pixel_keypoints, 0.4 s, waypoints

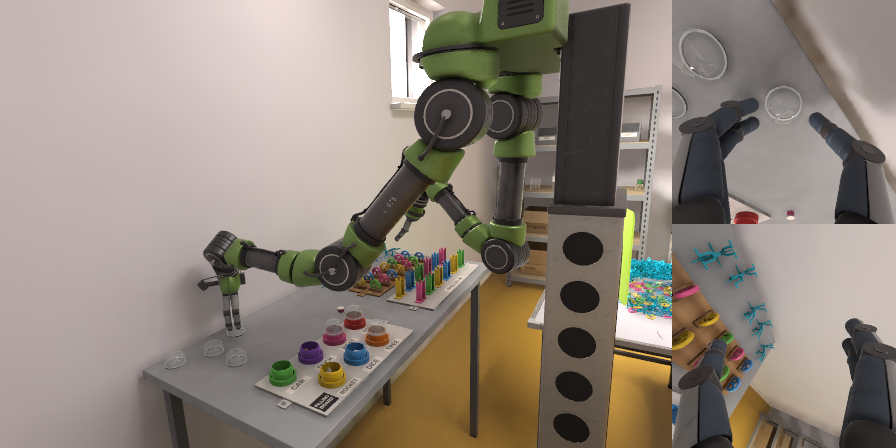R 201 -18 1493, -53 31 79, -33 -93 15, 126, tips 0 -75 146, 12 74 147, -12 74 147. L -288 269 1158, 6 98 21, -18 -20 96, 55, tips 0 37 146, 12 -35 147, -12 -35 146. Base. Camera 532, -6 -98 -21

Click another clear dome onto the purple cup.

R576474500561519500547464500i500500500m500500500 L394590503400642500399657508t500496500i500504500m500504500 B500500500
